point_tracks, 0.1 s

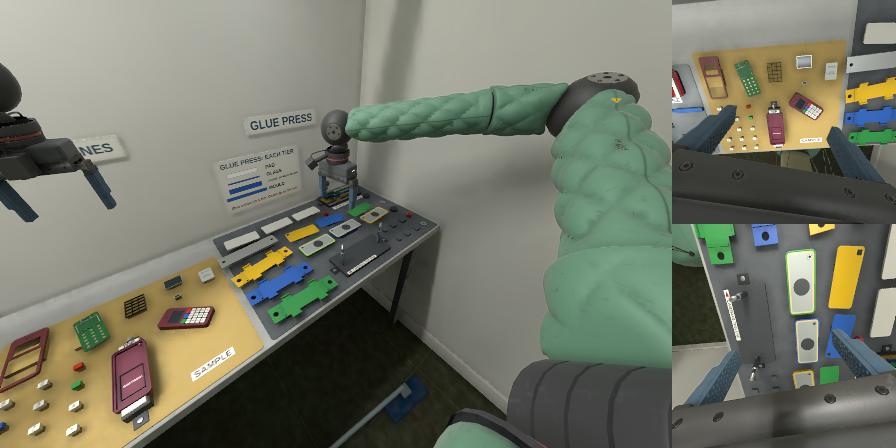R 4 -80 706, 0 81 58, -74 -39 55, 110. L -511 -31 431, 0 81 58, 92 -22 31, 110. Base. Camera 551, 0 -81 -59
0: (336.3, 160.3, 0.636)
1: (352.3, 204.6, 0.670)
2: (321.6, 191.0, 0.741)
10: (18.0, 143.3, 0.361)
11: (111.0, 200.6, 0.451)
12: (23.4, 213.9, 0.411)
base: (0.000, 0.000, 0.000)

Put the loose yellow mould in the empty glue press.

0: (320.6, 171.4, 0.635)
1: (332.4, 212.8, 0.681)
2: (312.2, 202.6, 0.730)
10: (17.4, 143.5, 0.361)
11: (110.6, 200.7, 0.451)
12: (23.1, 214.1, 0.411)
base: (0.000, 0.000, -0.001)
